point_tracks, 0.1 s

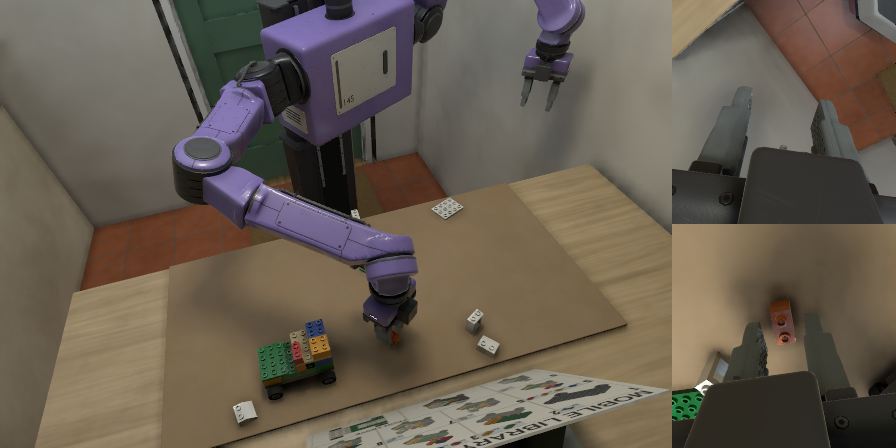R 102 198 783, 10 69 71, -62 60 -50, 31. L 504 -305 1039, 10 69 71, -84 -33 43, 48. Base. Camera 754, -10 -69 -71
0: (388.9, 291.5, 0.697)
1: (396.6, 318.2, 0.796)
2: (381.4, 338.1, 0.770)
10: (548.9, 54.1, 0.953)
11: (521.7, 98.5, 1.054)
12: (550.4, 103.9, 1.025)
base: (0.000, 0.000, 0.000)

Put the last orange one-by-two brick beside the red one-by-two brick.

0: (388.9, 296.5, 0.711)
1: (396.4, 323.2, 0.808)
2: (382.2, 341.6, 0.784)
10: (548.9, 54.1, 0.953)
11: (521.8, 98.5, 1.054)
12: (550.5, 104.0, 1.024)
